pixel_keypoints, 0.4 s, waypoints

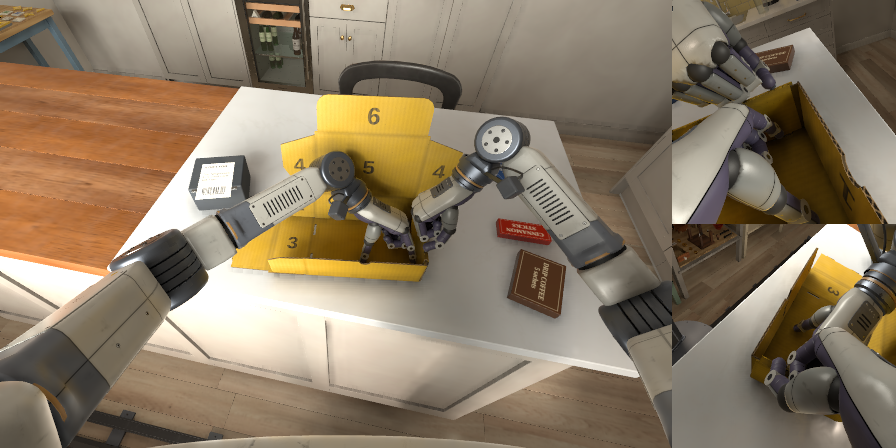R 190 42 623, 15 80 58, -99 8 14, 0, tips 34 62 105, 21 42 64, 5 40 64, -10 38 58, -22 38 55. L 113 72 670, 11 85 52, -99 5 13, 65, tips 18 11 124, 15 -95 127, 6 -43 74, -10 -41 66, -21 -39 60. Base. Head 0 52. Camera 593, 0 -62 -79

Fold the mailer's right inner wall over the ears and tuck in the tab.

R598452503601530503590531503t500503497i500500500r500500500l500499500 L552481510530555511578552507t492503498i501473489r500500500l501500500 B500500500
